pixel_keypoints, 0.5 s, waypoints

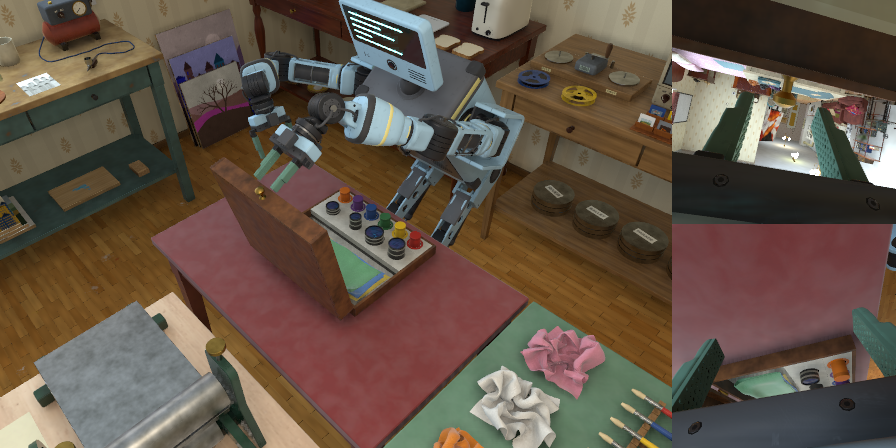R -187 -245 1768, 30 89 35, 79 -43 43, 110. L -151 -98 1220, -62 78 -7, 68 49 -55, 50. Base. Camera 1126, -4 -74 -67

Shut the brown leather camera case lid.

R429332500 L456388499 B500500500
